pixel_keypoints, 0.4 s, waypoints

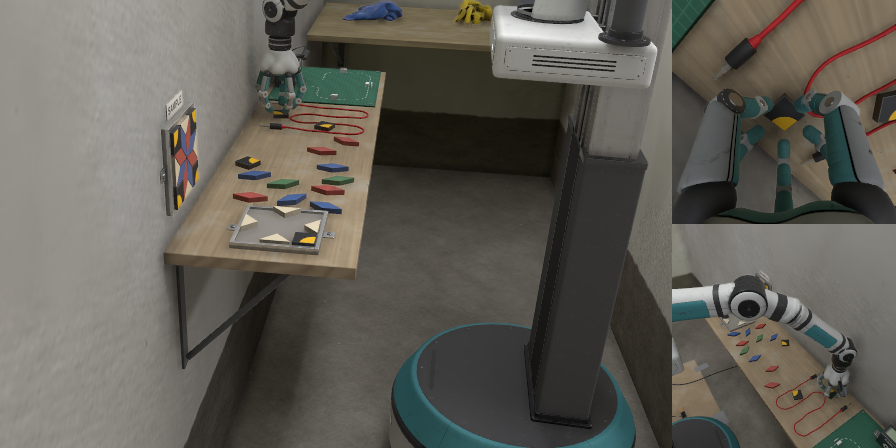R -150 -318 2025, -4 90 44, -8 43 -90, 52, tips 0 -34 147, 32 -11 146, 20 27 146, -20 28 147, -32 -11 146. Base. Camera 645, 4 -90 -44

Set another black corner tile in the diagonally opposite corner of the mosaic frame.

R443264503445325501441336505t500500500i500500500m500499500r500500500l500500500 B500500500
